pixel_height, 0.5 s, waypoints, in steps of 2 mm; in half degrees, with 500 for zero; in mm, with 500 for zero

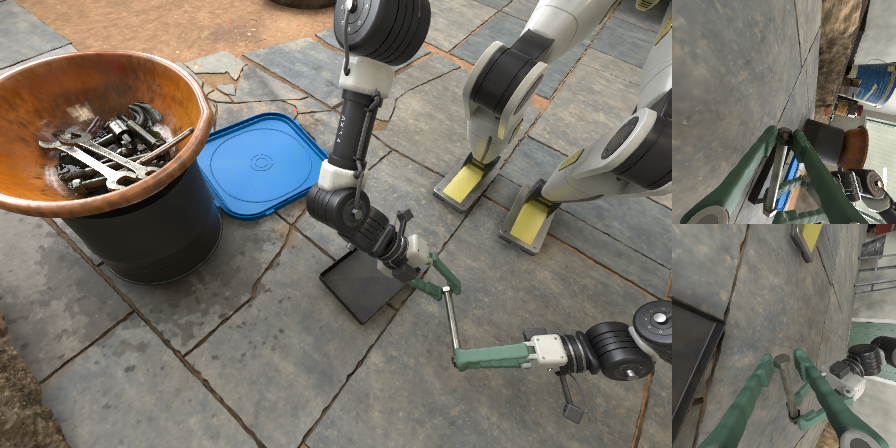R 288 657 280, 79 58 -22, 59 -81 -1, 31. L 298 659 137, -91 41 1, -41 -91 2, 23. Camera 747, 7 83 55, 100 -8 0

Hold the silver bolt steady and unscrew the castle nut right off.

R444287045 L463359045501500499477
